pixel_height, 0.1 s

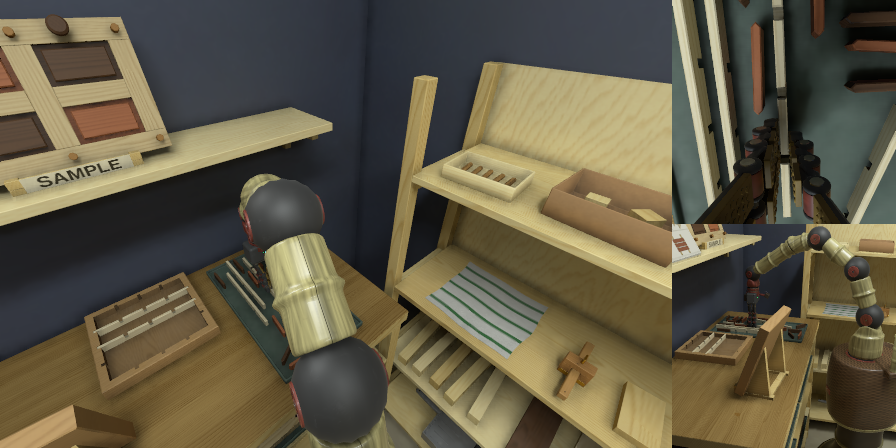R -217 734 687, 0 100 -1, 76 0 65, 7. Base. Camera 771, 0 59 81, 100 0 0

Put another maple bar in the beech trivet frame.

R267281044500500500493 B500500500
